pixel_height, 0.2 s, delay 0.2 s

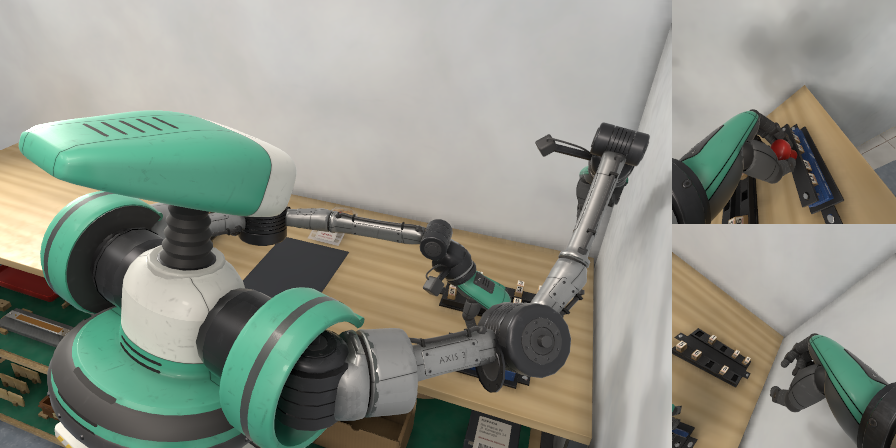R 456 514 876, 2 100 2, 38 -2 93, 20, tips 15 23 124, 16 72 125, 6 44 74, -10 40 66, -22 39 60. L 296 729 795, 8 100 1, -93 7 37, 12, tips 15 -30 124, 22 -58 126, 4 -55 125, -12 -50 122, -28 -53 109. Base. Camera 807, 1 52 86, 100 -2 0

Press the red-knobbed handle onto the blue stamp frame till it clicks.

R580219294500500500499t500500500i500500500m500500500r500500499l501500500 L485336080500500500506t500504500i500496500m500497500r500495500l500495500 B500500500
